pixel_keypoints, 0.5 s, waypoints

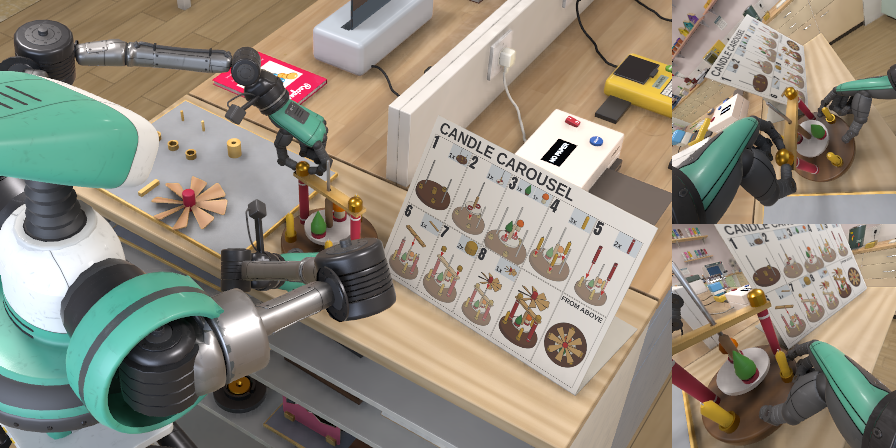R -28 66 1773, 15 -3 99, 98 11 -14, 50, tips 23 3 125, 20 94 126, 6 44 72, -10 40 65, -21 39 59. L -57 -94 1782, 0 73 68, -95 -21 23, 10, tips 17 -29 107, 19 -63 108, 7 -45 63, -10 -43 56, -22 -41 51. Base. Camera 1277, -1 -74 -68

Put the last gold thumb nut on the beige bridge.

R473565504467556503502564504t493500500i495498500m500500499r500500500l500500500 L466344501467418503469429499t500490495i501513494m500501501r500500500l501501501 B500500500
